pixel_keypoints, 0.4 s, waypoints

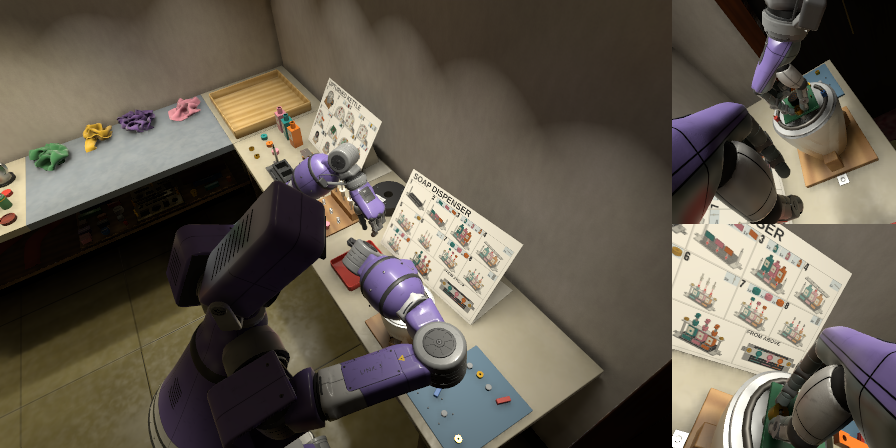R 175 170 1119, 11 67 74, 95 -29 12, 4, tips 13 32 124, 16 58 125, 7 45 63, -10 43 56. L 95 16 1179, 11 67 73, -62 -53 58, 10, tips 15 -29 124, 16 -65 125, 7 -43 74, -10 -41 65. Base. Camera 1151, -11 -67 -74

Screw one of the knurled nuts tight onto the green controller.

R563552500560592501566590499t513523491i503481492m500500500r500499501 L530463500529504498534510502t500499500i500501500m499500500r500500500 B500500500
